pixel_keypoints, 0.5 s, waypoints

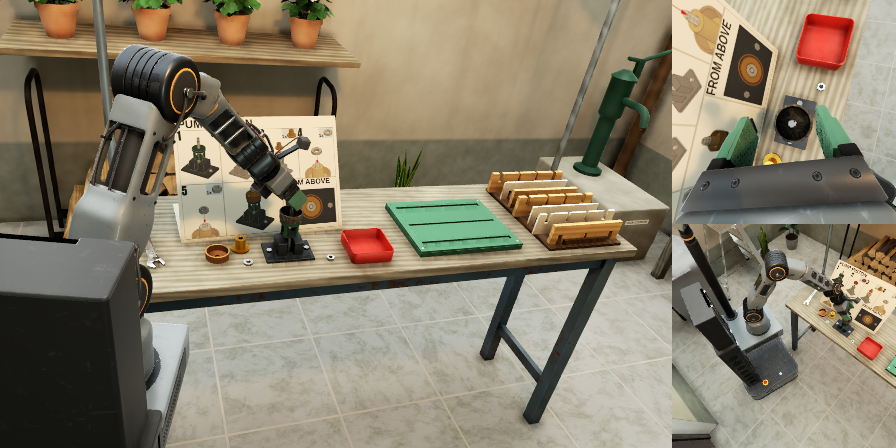R -110 -69 1267, 40 47 79, 64 48 -61, 72. Base. Camera 778, 12 -84 -52

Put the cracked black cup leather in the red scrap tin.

R431433517446461515469487515 B500500500
